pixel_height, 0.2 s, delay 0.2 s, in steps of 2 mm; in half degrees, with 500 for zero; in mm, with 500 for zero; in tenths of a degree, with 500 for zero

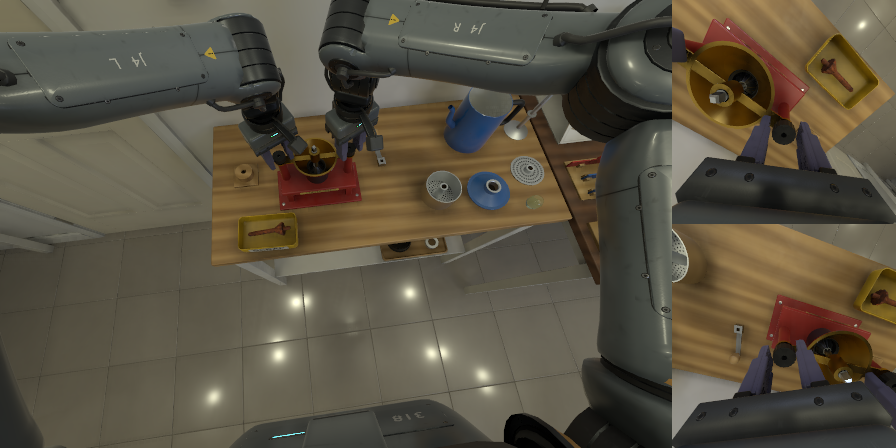R 31 518 352, 0 100 0, -82 0 -57, 35. L -128 522 332, 0 100 0, -82 0 -58, 38. Base. Camera 1489, 0 95 31, 100 0 0

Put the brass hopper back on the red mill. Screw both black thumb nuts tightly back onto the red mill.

R349148484500477500503 L278156484500478500500 B500500500
